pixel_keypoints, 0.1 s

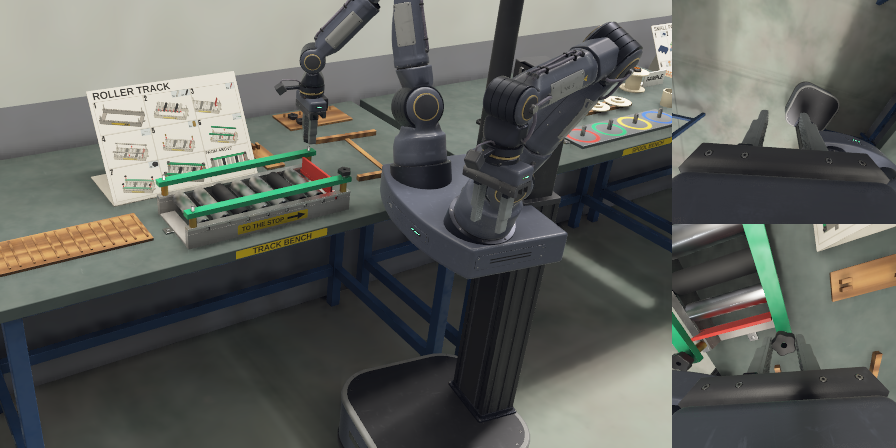R -74 -241 2126, -6 87 49, -39 -47 79, 32. L 271 -7 1364, -6 87 50, -68 -40 62, 43. Base. Camera 981, 6 -87 -49

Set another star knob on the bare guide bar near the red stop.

R474314503475379504469370501 L662401500637482500665503500 B500500500
